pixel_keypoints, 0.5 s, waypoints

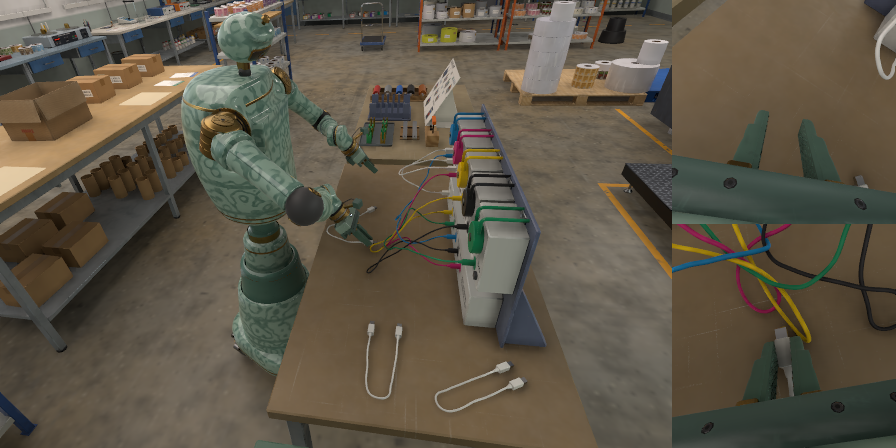R 105 54 1252, 70 65 30, -19 57 -80, 15. L 146 -226 1516, 68 48 56, 24 57 -79, 32. Base. Camera 1674, -5 -81 -58

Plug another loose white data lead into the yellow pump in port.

R506488499531521494530527503 L515422424537451432531441433 B500500500
